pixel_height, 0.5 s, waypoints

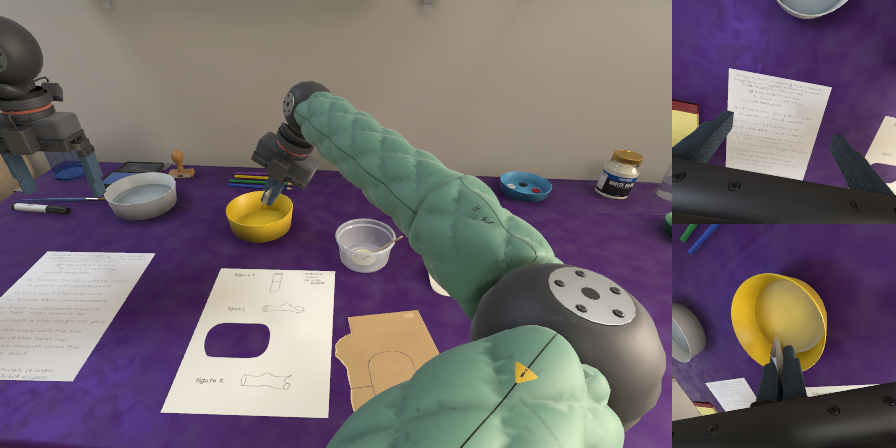R -131 390 657, -43 90 12, 86 44 -25, 2. L -451 311 556, 0 100 0, 100 0 -7, 110. Camera 479, 0 57 82, 100 -1 0

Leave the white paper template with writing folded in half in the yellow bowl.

R256193085502501507502 L062185169
